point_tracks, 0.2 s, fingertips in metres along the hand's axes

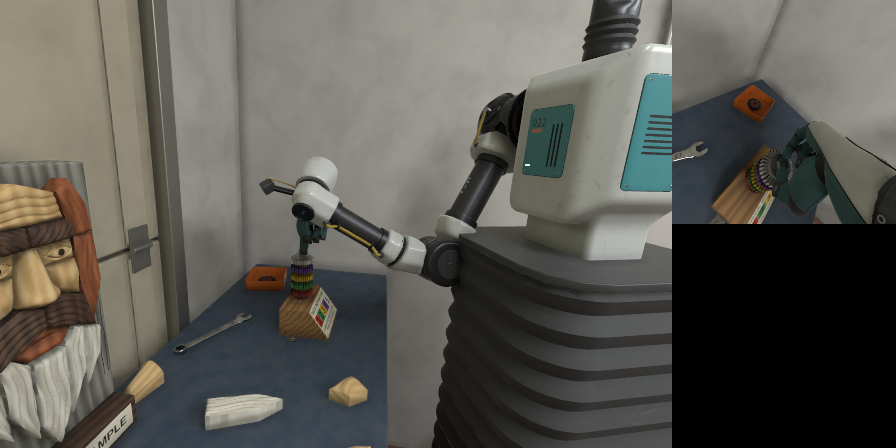R -80 74 801, -10 97 22, -7 -22 97, 4, tips 18 33 106, 19 60 108, 7 45 63, -10 43 56, -22 42 51. Base. Camera 1275, 4 -97 -23
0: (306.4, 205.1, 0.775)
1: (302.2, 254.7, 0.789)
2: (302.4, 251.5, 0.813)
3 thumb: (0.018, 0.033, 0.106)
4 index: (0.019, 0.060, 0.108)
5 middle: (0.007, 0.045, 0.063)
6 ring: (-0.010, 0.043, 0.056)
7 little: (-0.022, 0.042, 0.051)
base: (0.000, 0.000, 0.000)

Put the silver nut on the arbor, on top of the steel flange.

0: (306.2, 205.1, 0.775)
1: (302.0, 254.5, 0.791)
2: (302.1, 251.9, 0.811)
3 thumb: (0.018, 0.036, 0.105)
4 index: (0.019, 0.055, 0.105)
5 middle: (0.007, 0.044, 0.063)
7 little: (-0.021, 0.041, 0.052)
